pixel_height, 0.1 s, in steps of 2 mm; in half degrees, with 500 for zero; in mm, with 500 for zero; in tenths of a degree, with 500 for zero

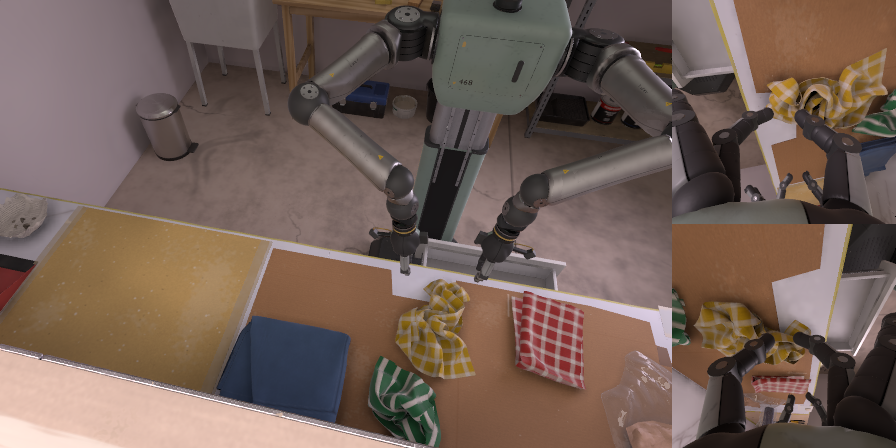R 206 994 619, 18 97 -13, 24 8 97, 21, tips 0 -20 145, 23 102 129, 0 18 146, -23 102 129. L 400 992 597, -16 98 -12, -35 -17 -92, 24, tips 0 22 145, 23 -103 129, 0 -20 147, -23 -103 129. Base. Camera 1979, 0 79 61, 100 -1 0

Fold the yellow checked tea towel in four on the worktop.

R407264492500500500499t500500500i500500500m500500500 L478270491493510497499t500500500i500500500m500499500r500500501 B500500500
